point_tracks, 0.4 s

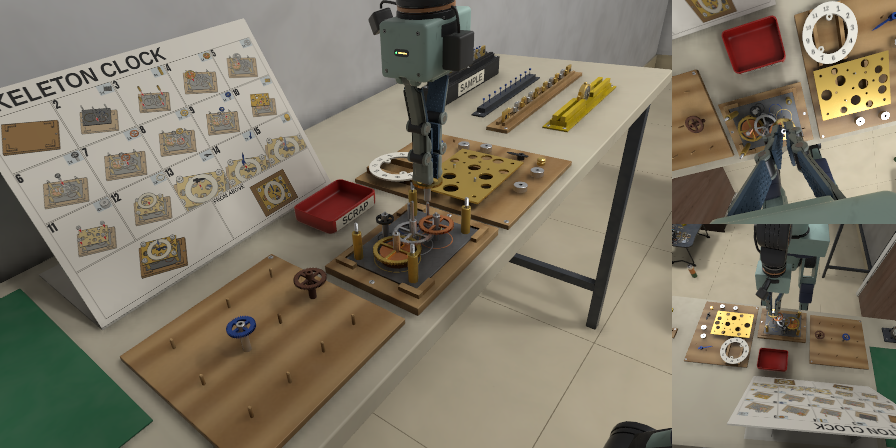R 117 -75 643, 10 84 53, 66 -46 60, 8. Base. Camera 396, -11 -84 -53
0: (425.6, 69.8, 0.579)
1: (420.3, 168.3, 0.634)
2: (432.2, 159.9, 0.651)
base: (0.000, 0.000, 0.000)

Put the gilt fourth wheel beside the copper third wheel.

0: (425.6, 76.5, 0.583)
1: (420.9, 173.4, 0.640)
2: (431.7, 165.6, 0.654)
